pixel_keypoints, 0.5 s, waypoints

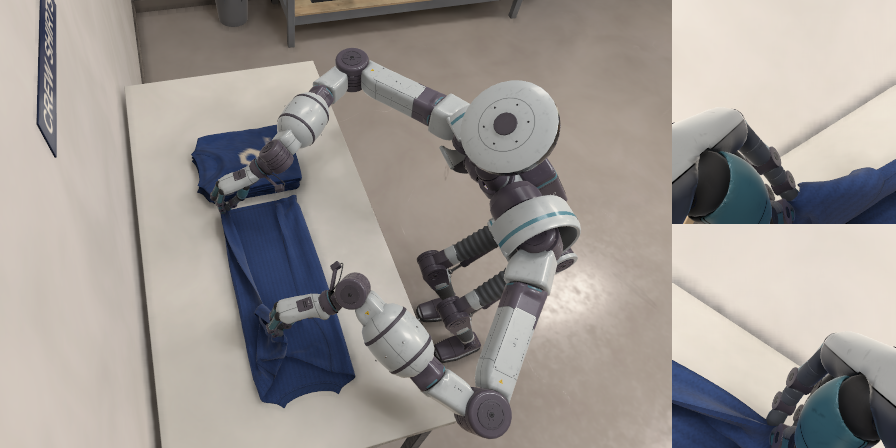R -361 -58 1790, -35 60 72, -89 1 -45, 0, tips 24 54 151, 34 70 154, 6 66 152. L -153 282 1484, -40 60 69, 87 2 49, 0, tips 21 -56 151, 32 -68 155, 6 -61 152. Base. Camera 1509, 6 -57 -82

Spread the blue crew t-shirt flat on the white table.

R403438507396473505390473504t502526487i495477490m500493496 L475623528461655524454654524t505472486i496525488m500505498 B500500500
